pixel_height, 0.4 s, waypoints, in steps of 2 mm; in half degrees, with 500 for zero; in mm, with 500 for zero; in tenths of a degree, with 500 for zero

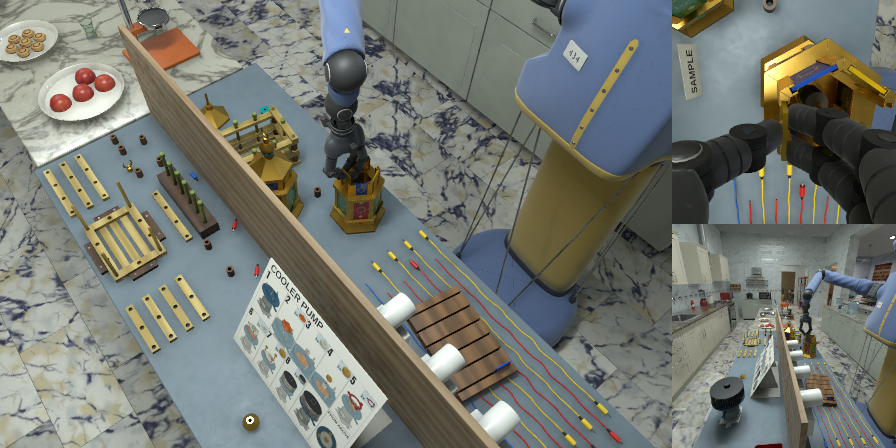R 25 1171 959, 6 100 5, 82 -7 56, 0, tips 0 -11 176, 15 10 178, -15 11 177. Base. Camera 2202, 0 83 56, 100 0 0

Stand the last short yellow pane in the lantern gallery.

R345174508500500500504t500497500i500503500m500503500 B500500500
